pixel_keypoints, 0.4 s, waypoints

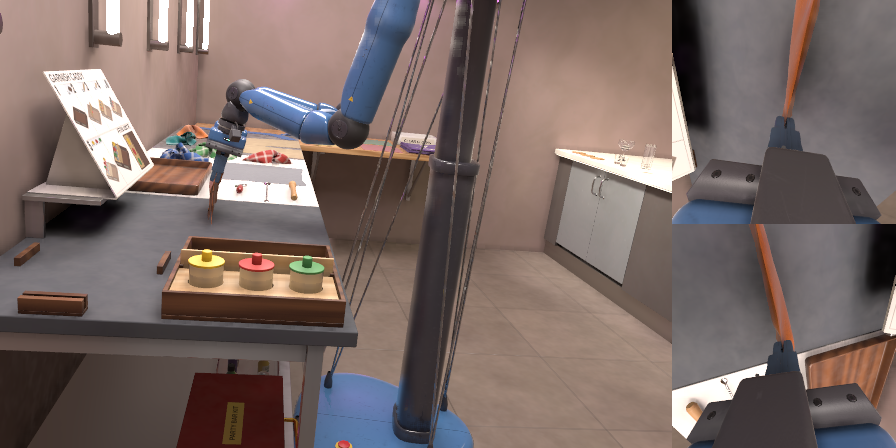R -341 -170 1701, -34 92 21, -93 -30 -21, 2. L -319 -125 1539, -33 92 21, 93 29 22, 2. Base. Camera 1286, 10 -96 -26

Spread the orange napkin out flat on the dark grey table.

R404369508396429508387424508 L401382508393447509382442508 B500500500
